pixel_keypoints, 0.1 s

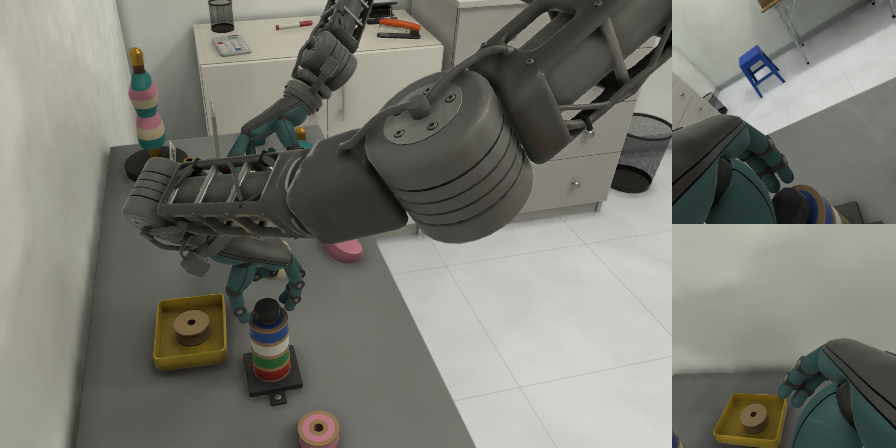R -107 -65 952, 5 100 -8, -100 4 -6, 68, tips 15 5 125, 24 88 125, 6 88 125, -10 40 66. L -93 110 822, -1 82 58, -87 28 -41, 46, tips 15 -16 124, 24 -77 125, 6 -77 125, -10 -40 64. Base. Camera 702, 0 -81 -58

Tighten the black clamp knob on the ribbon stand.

R428324500461435500401438500t500500500i500501500m500501500r500500500 L426514501417641492444601511t500500500i500500500m500500500r500500502 B500500500
